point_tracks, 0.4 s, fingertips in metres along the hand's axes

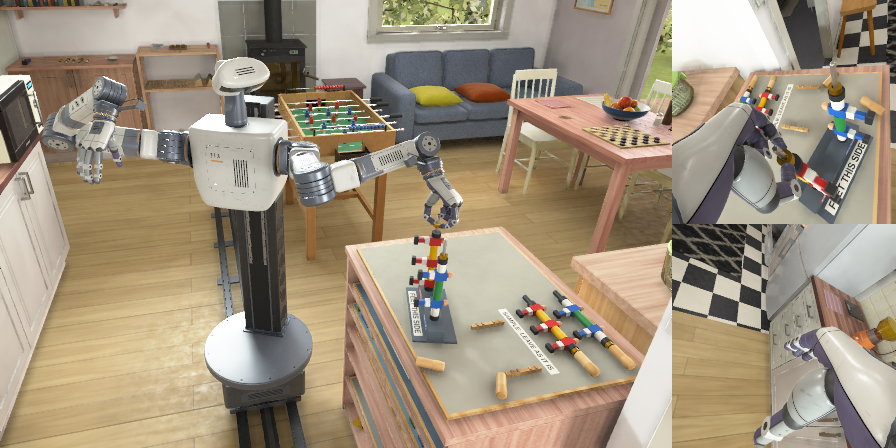R -642 -148 1408, -2 87 49, -19 48 -86, 96, tips 15 -12 123, 21 106 124, 4 106 125, -13 107 122, -28 104 102. L 278 11 1356, -18 93 33, -80 -33 51, 7, tips 18 -28 107, 19 -58 108, 7 -44 67, -10 -42 60, -21 -41 54. Base. Camera 932, 2 -87 -49
0: (97.5, 129.2, 1.349)
1: (118.1, 162.4, 1.458)
2: (94.3, 178.6, 1.359)
3 thumb: (0.015, -0.012, 0.123)
4 index: (0.021, 0.106, 0.124)
5 middle: (0.004, 0.106, 0.125)
6 ring: (-0.013, 0.107, 0.122)
7 little: (-0.028, 0.104, 0.102)
10: (448.6, 184.6, 1.317)
11: (432.9, 225.2, 1.363)
12: (442.0, 228.6, 1.349)
13 thumb: (0.018, -0.028, 0.107)
14 index: (0.019, -0.058, 0.108)
15 middle: (0.007, -0.044, 0.067)
16 ring: (-0.010, -0.042, 0.060)
17 little: (-0.021, -0.041, 0.054)
base: (0.000, 0.000, 0.000)

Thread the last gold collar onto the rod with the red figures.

0: (97.5, 129.2, 1.349)
1: (118.2, 162.4, 1.458)
2: (94.4, 178.6, 1.358)
10: (447.7, 190.1, 1.325)
11: (432.2, 230.3, 1.371)
12: (441.4, 233.7, 1.357)
13 thumb: (0.018, -0.027, 0.107)
14 index: (0.018, -0.059, 0.108)
15 middle: (0.007, -0.044, 0.066)
